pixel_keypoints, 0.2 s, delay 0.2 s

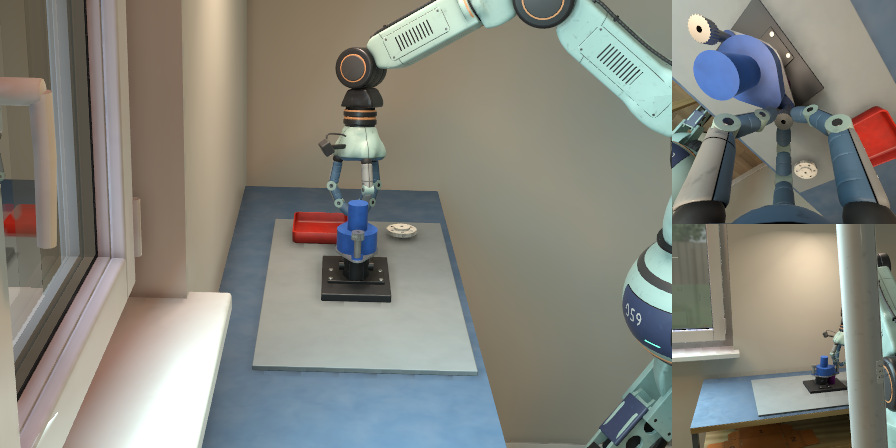R 39 -28 2020, -2 99 16, -32 -16 93, 16, tips 0 -17 146, 14 9 146, -13 7 145. Base. Camera 781, 3 -94 -34

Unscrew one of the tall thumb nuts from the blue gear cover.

R523376499526476506515474493t500508496i491493495m508497497 B500500500
